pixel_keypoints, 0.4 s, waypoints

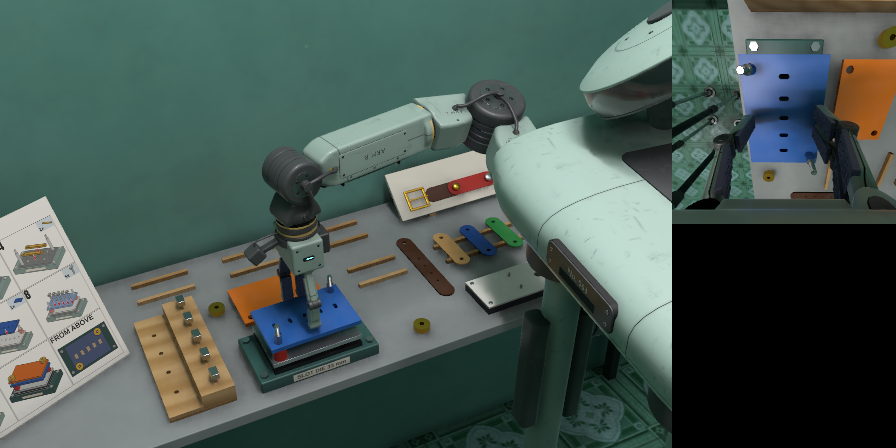R -52 130 1386, 5 82 56, -41 -50 77, 73. Base. Camera 1774, -5 -82 -57

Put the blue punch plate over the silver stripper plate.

R462529500471627516463609484 B500500500
